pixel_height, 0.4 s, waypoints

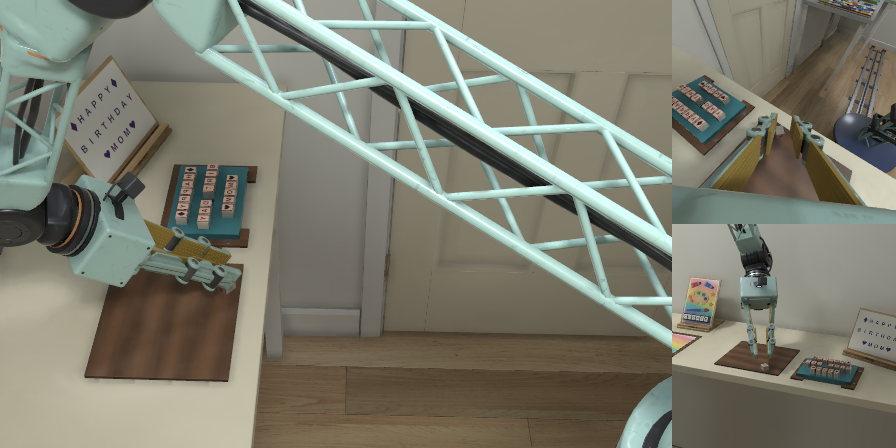R -162 969 899, 65 68 33, 45 0 -89, 28. Base. Camera 1035, 1 70 71, 100 -1 0

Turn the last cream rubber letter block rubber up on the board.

R214268065509462489500 B500500500
